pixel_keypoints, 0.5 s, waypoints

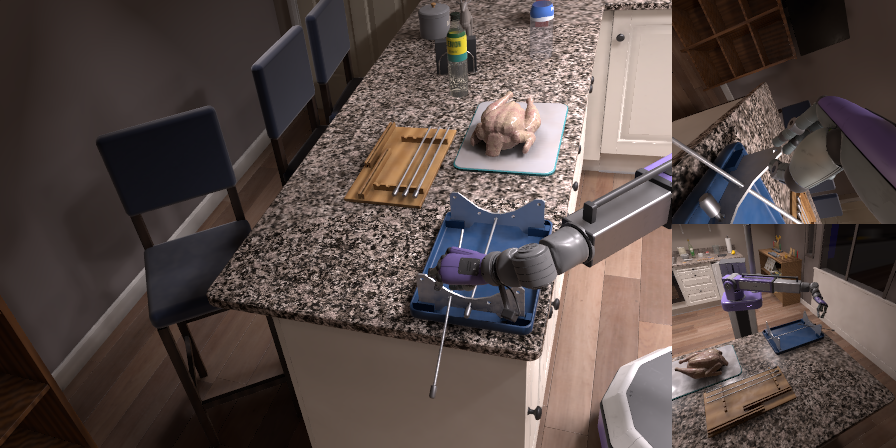R 229 126 1354, -8 31 95, -97 -24 0, 15, tips 15 33 122, 24 62 123, 6 62 123, -8 31 78, -18 32 70. Base. Camera 1072, -16 -79 -59

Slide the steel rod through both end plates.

R630511527624539525606532525t500501500i500500500m500500500r500500500l500501500 B500500500
